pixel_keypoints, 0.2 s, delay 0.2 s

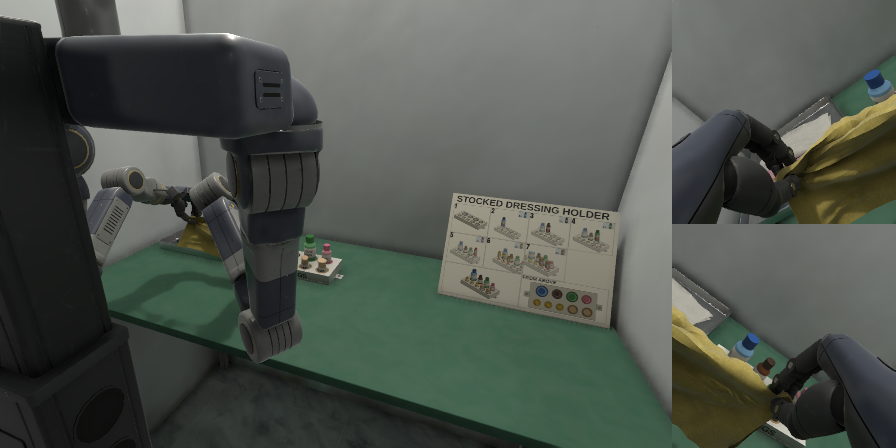R -213 15 933, 9 74 66, 32 -65 69, 0, tips 15 42 123, 24 53 126, 6 57 123, -10 43 56, -22 41 51. L -412 -15 998, 9 74 67, -31 66 -68, 0, tips 17 -39 123, 24 -55 125, 6 -53 124, -10 -43 56, -22 -42 51. Base. Camera 541, 3 -93 -36

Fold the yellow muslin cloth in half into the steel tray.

R410454499419513496423502502t501508497i498492497m500498499r500500500l501500501 L341440499t500492497i499505498m499503498r500500500l500500500 B500509500
